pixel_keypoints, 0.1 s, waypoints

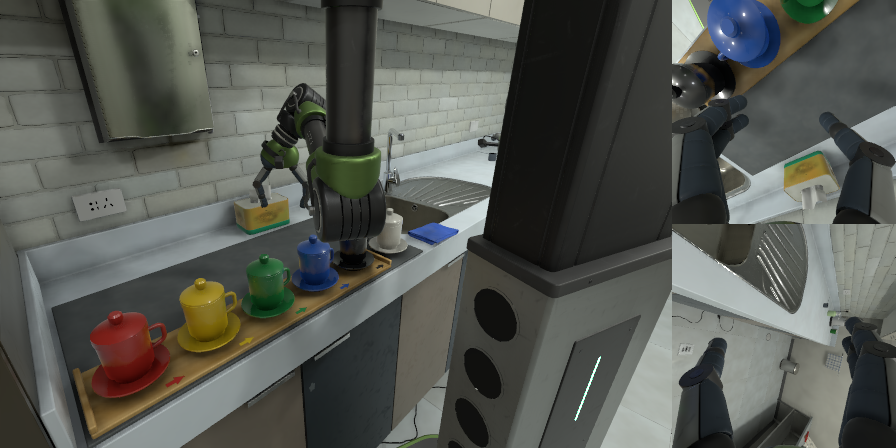R 512 -204 1052, 18 15 97, 10 -99 14, 126, tips 0 -75 146, 12 74 147, -12 74 147. L -131 -57 832, 2 92 39, -100 3 -2, 79, tips 0 49 145, 12 -48 147, -12 -47 147. Base. Camera 482, -1 -92 -39

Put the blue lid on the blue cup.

R672381499659436499660370499i500500500m500500500 L442392503424464503467463503t500500500i500500500m500500500 B500500500
